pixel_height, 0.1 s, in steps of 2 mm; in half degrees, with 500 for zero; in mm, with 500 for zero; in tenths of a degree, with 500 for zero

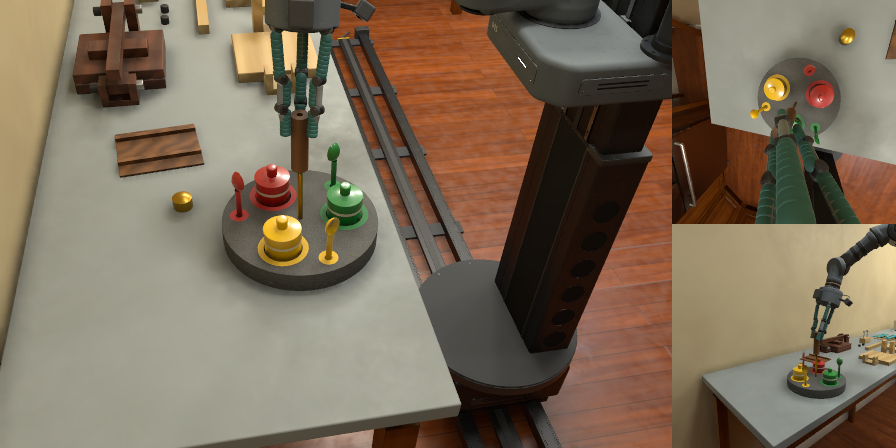R -35 554 804, -2 95 -31, -86 14 48, 28. Base. Camera 1647, 2 68 73, 100 -3 0

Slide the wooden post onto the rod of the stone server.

R298127544500500500474
